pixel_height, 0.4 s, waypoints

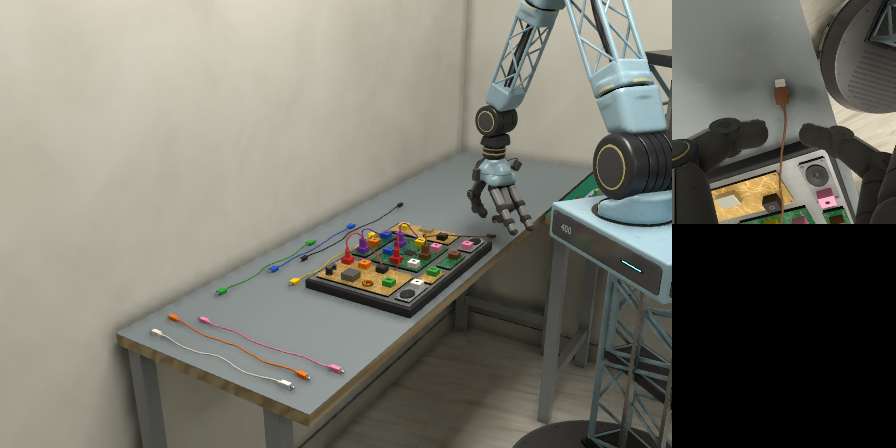R 405 677 1777, -1 100 0, 49 1 -87, 28, tips 0 -27 158, 30 123 159, 0 24 160, -30 125 157. Base. Camera 739, -1 36 93, 100 3 0

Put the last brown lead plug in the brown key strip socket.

R492229024501478499501t500500500i500502498m500500500r500500499 B500500500
